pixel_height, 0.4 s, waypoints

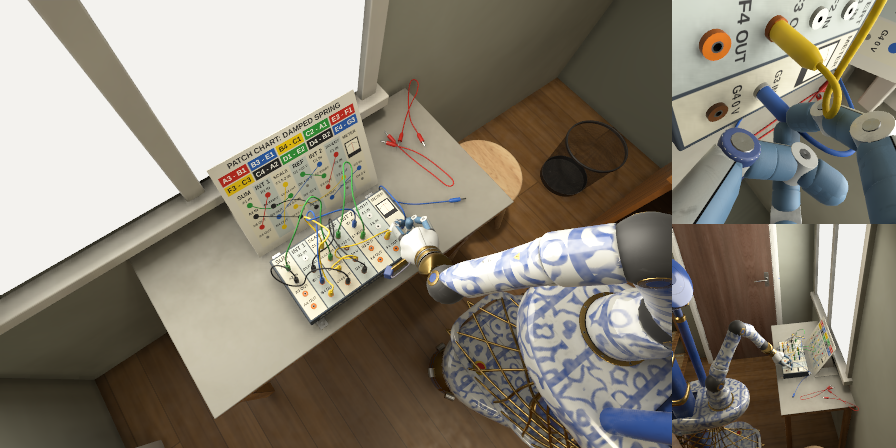R 176 913 361, -16 66 74, -14 -76 64, 16, tips 0 28 102, 6 7 143, -8 7 144. Base. Camera 995, 1 93 37, 100 -1 0

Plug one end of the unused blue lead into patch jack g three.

R403226071498501499511t500500500i511506499m490505498 B500501500
